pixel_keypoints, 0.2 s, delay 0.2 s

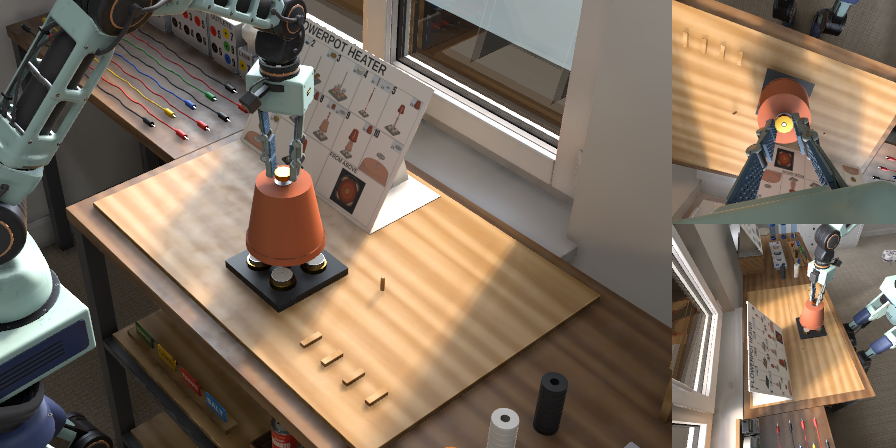R -89 -98 1683, 0 78 62, -96 -18 22, 29. Base. Camera 1217, 0 -78 -62

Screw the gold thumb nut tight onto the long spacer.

R444319500457414501436408500
